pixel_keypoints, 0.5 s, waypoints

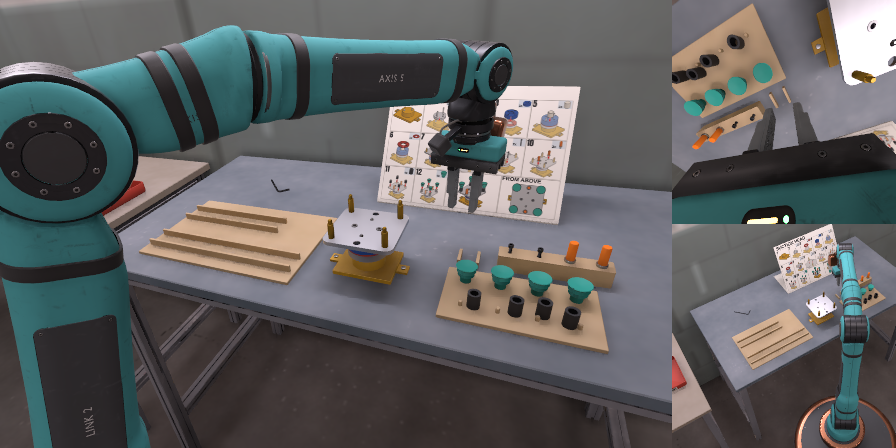R 227 -39 724, 7 86 51, -82 -24 52, 26. Camera 1315, -8 -86 -51

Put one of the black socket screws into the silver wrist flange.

R688405513691496526664498498
